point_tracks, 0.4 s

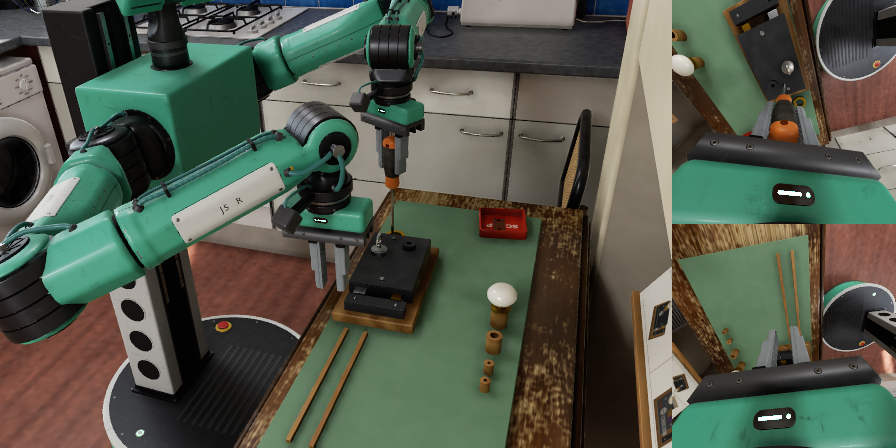R -6 75 850, 6 86 51, -95 -11 30, 19. L 101 -109 1121, 5 86 51, -65 -36 67, 31. Base. Camera 1469, -5 -86 -51
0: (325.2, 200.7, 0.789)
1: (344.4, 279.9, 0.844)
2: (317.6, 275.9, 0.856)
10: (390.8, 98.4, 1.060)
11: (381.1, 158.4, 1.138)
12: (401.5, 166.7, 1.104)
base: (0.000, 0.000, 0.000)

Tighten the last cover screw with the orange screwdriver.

0: (325.2, 200.5, 0.789)
1: (344.4, 279.7, 0.844)
2: (317.6, 275.7, 0.856)
10: (387.6, 105.3, 1.030)
11: (382.4, 171.3, 1.090)
12: (393.7, 170.3, 1.091)
